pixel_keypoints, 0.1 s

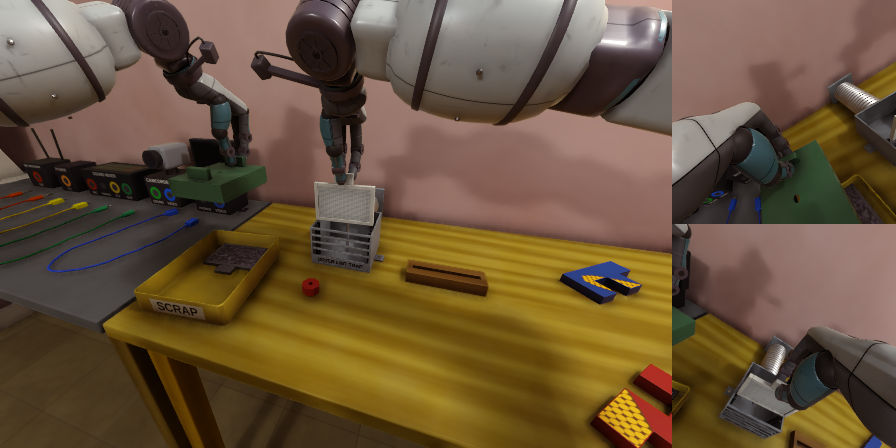R 14 -103 526, 3 85 53, 31 -51 80, 3, tips 21 45 153, 30 67 155, 5 69 154. L -229 -154 602, 1 89 45, -30 43 -85, 6, tips 22 -43 153, 31 -68 155, 6 -71 155. Base. Head 5 27. Camera 354, 0 -89 -45

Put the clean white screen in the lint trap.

R505325502505424506507420497t502517494i499488495m500495498 L389310500396398505402396495t505475491i498519492m500506497 E500500
